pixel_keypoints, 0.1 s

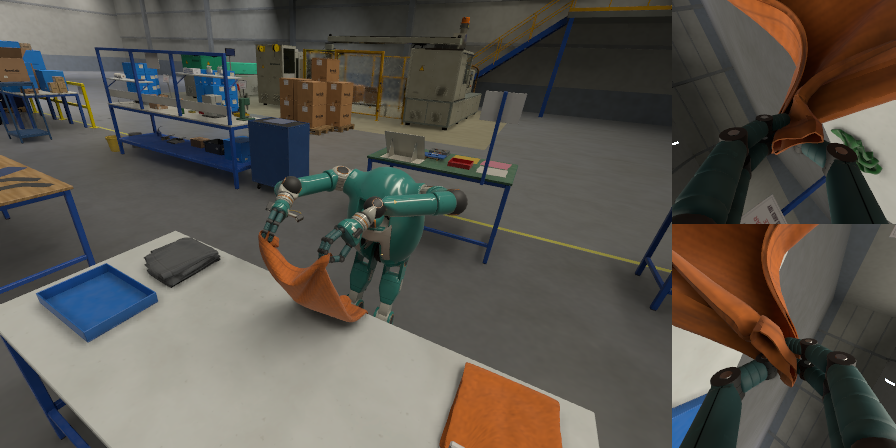R -219 45 1018, -25 78 -58, 29 -51 -81, 0, tips 0 -4 141, 12 6 145, -12 5 145. L -33 99 933, -67 64 -38, 51 76 40, 0, tips 0 8 145, 12 -2 145, -12 -3 148. Base. Camera 909, 5 -89 -45

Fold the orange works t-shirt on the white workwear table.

R443479497429523497430519497t500520488i500481490m500482490 L514509498490552498486545498t500470481i500521488m500526485 B500500500
